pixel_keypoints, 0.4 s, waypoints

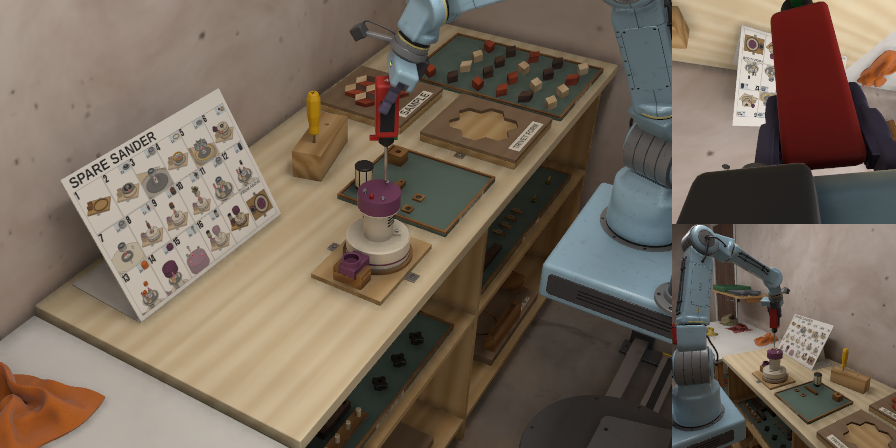R 87 -235 1600, -42 73 54, 2 60 -80, 41. Base. Camera 1948, -1 -80 -60

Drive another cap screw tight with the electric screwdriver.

R579216514548288511549309516
